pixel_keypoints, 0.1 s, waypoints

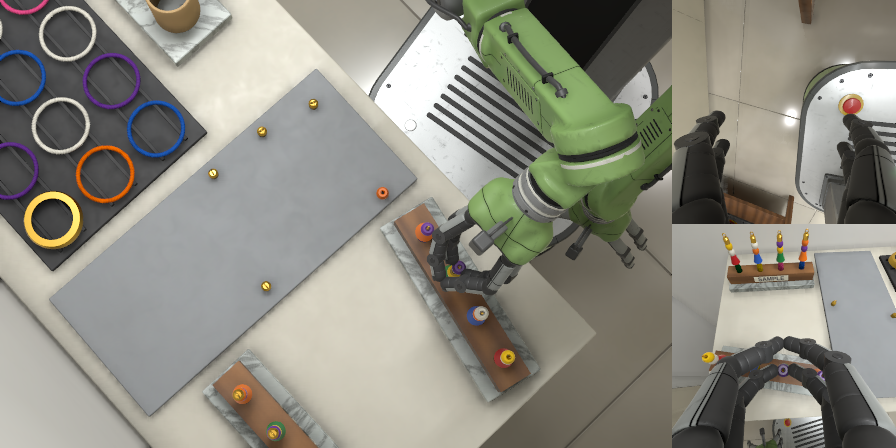R 135 53 1216, -48 52 70, -65 -75 11, 0, tips 18 -7 146, 18 7 146, -18 11 147, -18 -14 147. L 435 9 1768, 18 24 95, -79 -54 29, 126, tips 18 74 147, 18 -74 147, -18 -74 147, -18 74 147. Base. Camera 2146, 0 -14 -99

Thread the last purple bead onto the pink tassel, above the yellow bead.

R674491514619581513607563513t500502499i500497499m500493498r500506498 L762479500 B500500500
